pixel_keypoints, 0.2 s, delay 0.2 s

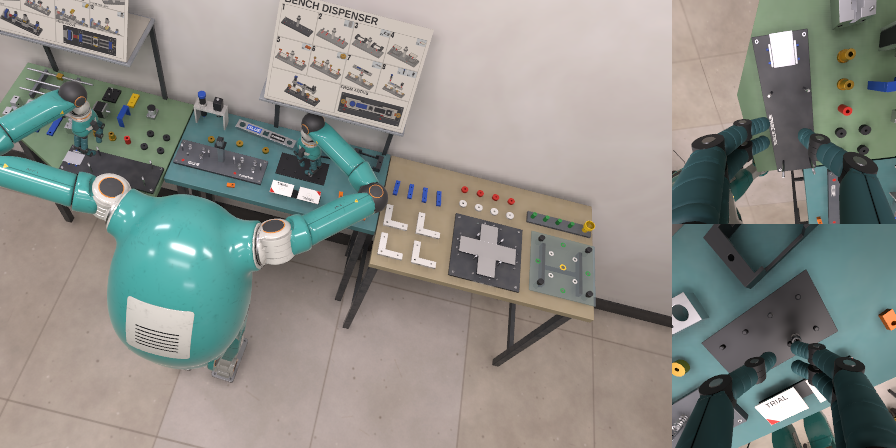R -103 -198 1938, -14 47 87, 74 64 -23, 15, tips 0 -17 146, 12 15 147, -12 15 147. L -757 -248 1758, -13 47 87, 39 -79 48, 30, tips 0 24 146, 12 -23 146, -12 -23 146. Base. Camera 2462, 13 -47 -87

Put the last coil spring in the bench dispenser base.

R478385500472412499477420500t500500500i500499500m500499500 L249345500263374499255387501t500500500i500500500m500500500 B500500500
